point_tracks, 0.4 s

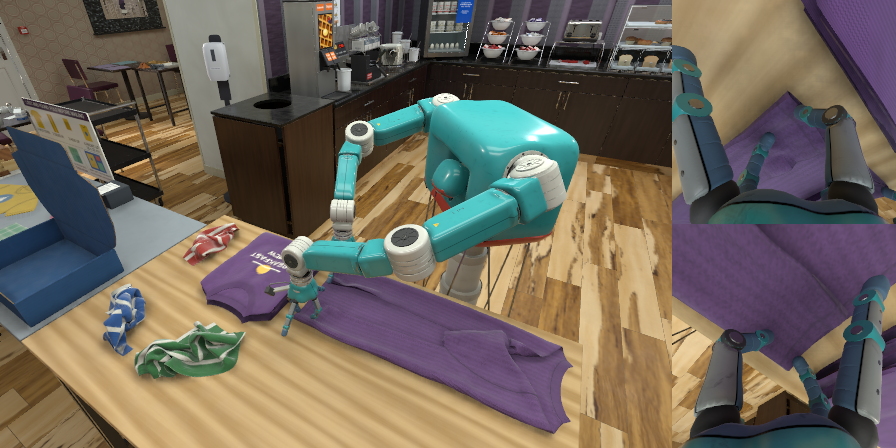R 25 140 1173, 2 84 54, -86 -26 43, 34, tips 0 -24 123, 92 0 112, 0 24 123, -96 0 108. L -88 252 1013, 2 83 55, -86 -26 43, 34, tips 0 24 123, 96 0 108, 0 -24 123, -95 0 110. Base. Camera 1590, -2 -83 -55
0: (342.1, 235.7, 1.108)
1: (349.7, 268.0, 1.162)
2: (335.5, 262.9, 1.185)
3: (0.000, -0.024, 0.123)
4: (0.092, 0.000, 0.112)
5: (0.000, 0.024, 0.123)
6: (-0.096, 0.000, 0.108)
10: (300.9, 280.0, 0.946)
11: (296.4, 307.7, 1.025)
12: (312.2, 314.7, 1.001)
13: (0.000, 0.024, 0.123)
14: (0.096, 0.000, 0.108)
15: (0.000, -0.024, 0.123)
16: (-0.095, 0.000, 0.110)
base: (0.000, 0.000, 0.000)

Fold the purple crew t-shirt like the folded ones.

0: (342.4, 237.3, 1.112)
1: (350.0, 269.4, 1.165)
2: (335.7, 264.3, 1.189)
4: (0.096, 0.000, 0.108)
10: (301.8, 281.5, 0.950)
11: (297.2, 309.0, 1.029)
12: (312.9, 316.0, 1.005)
16: (-0.096, 0.000, 0.108)
